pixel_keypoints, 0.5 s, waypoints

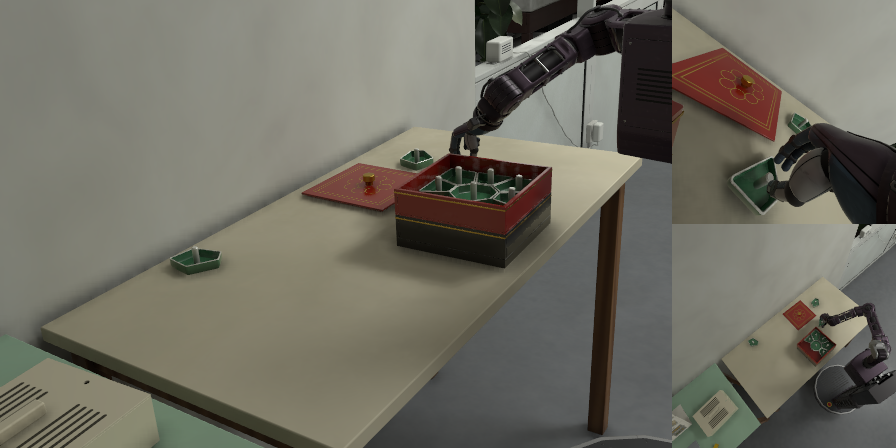R 288 -136 1795, 5 90 44, -57 -34 75, 19, tips 13 23 105, 20 55 105, 6 55 106, -8 33 55, -18 33 50. Base. Camera 673, -8 -91 -40

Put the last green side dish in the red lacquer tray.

R628352507632430509622424506t500500500m500500500r500500500l500500500 B500500500
